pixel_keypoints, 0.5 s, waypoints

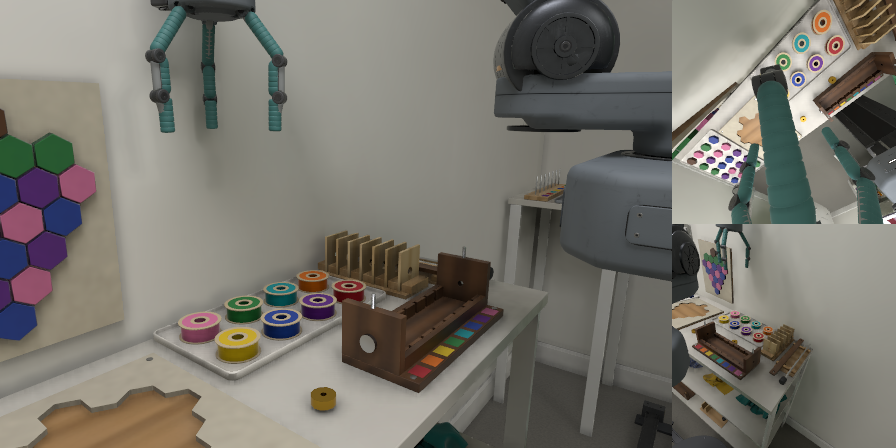R -146 -117 594, 0 97 23, 63 -18 76, 128. Base. Camera 308, 0 -97 -23

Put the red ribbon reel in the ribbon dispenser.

R382319535337474537429451530
